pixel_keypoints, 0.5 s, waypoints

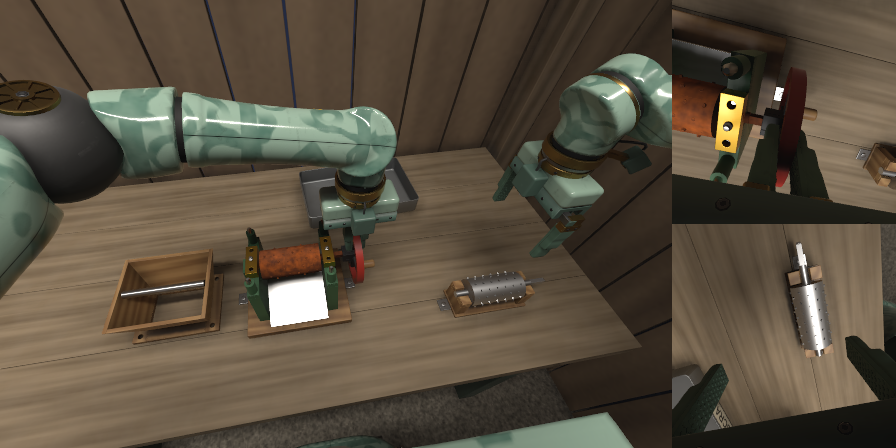R 304 -6 490, 0 62 78, 15 77 -62, 110. L 33 31 518, 0 63 78, 99 -13 11, 12. Base. Head -8 51. Camera 576, 0 -63 -78

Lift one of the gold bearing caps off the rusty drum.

R724409501661452501703542501 L547410412544494428532497431 B500500500 E500500
